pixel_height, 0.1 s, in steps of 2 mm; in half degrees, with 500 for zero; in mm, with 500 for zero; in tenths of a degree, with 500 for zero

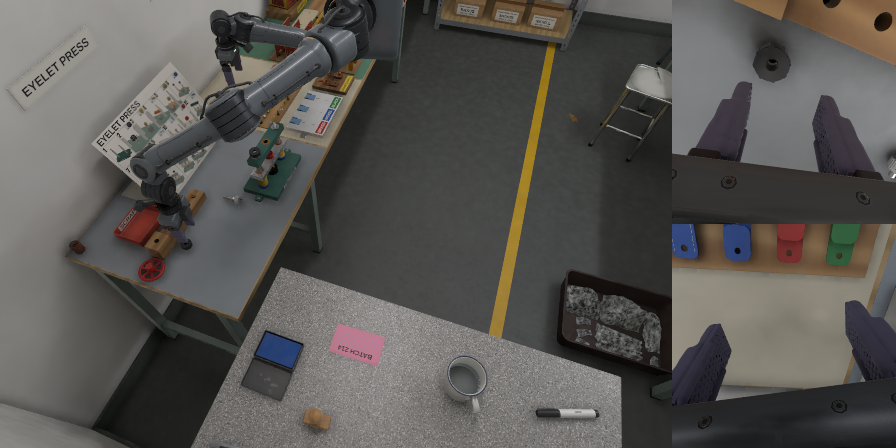R -423 984 1368, 0 100 0, -12 0 -99, 94. L -496 1042 695, 1 100 1, 17 -1 99, 51. Base. Camera 1919, -3 83 56, 100 4 0

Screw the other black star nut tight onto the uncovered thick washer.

L181234434500493501500 B500500500
